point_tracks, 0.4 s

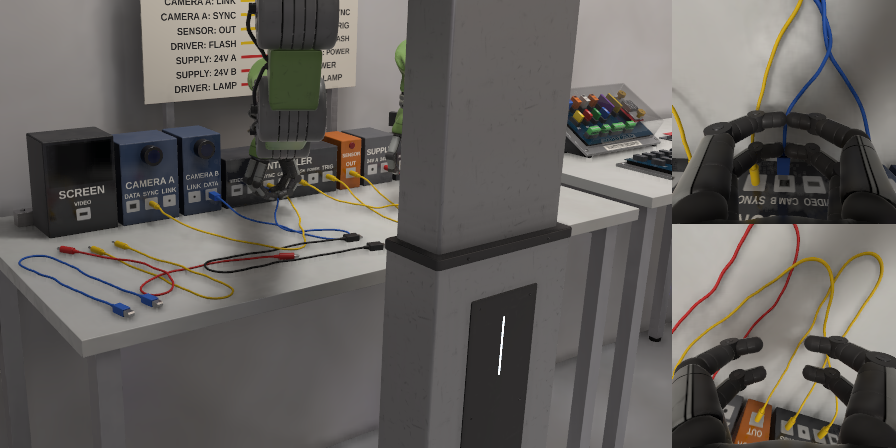R 161 -110 1931, -3 95 30, -48 25 -84, 40, tips 18 -28 131, 18 28 130, -18 28 131, -18 -28 131. L -133 -55 1860, 0 95 31, -82 18 -54, 0, tips 18 9 132, 18 -5 132, -18 -8 130, -18 8 130. Base. Camera 551, 2 -95 -30
0: (411.0, 119.7, 1.895)
1: (413.4, 170.5, 1.957)
2: (402.2, 176.0, 1.906)
3: (0.018, -0.028, 0.131)
4: (0.018, 0.028, 0.130)
5: (-0.018, 0.028, 0.131)
6: (-0.018, -0.028, 0.131)
10: (271.3, 142.1, 1.823)
11: (268.4, 198.0, 1.855)
12: (276.5, 196.4, 1.866)
13: (0.018, 0.009, 0.132)
14: (0.018, -0.005, 0.132)
15: (-0.018, -0.008, 0.130)
16: (-0.018, 0.008, 0.130)
base: (0.000, 0.000, 0.000)

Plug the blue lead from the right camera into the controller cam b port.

0: (411.0, 119.7, 1.895)
1: (413.4, 170.5, 1.957)
2: (402.1, 176.1, 1.906)
10: (268.6, 143.9, 1.828)
11: (266.4, 199.3, 1.862)
12: (274.4, 197.6, 1.873)
13: (0.018, -0.003, 0.124)
14: (0.018, 0.013, 0.120)
15: (-0.018, 0.007, 0.121)
16: (-0.018, -0.006, 0.121)
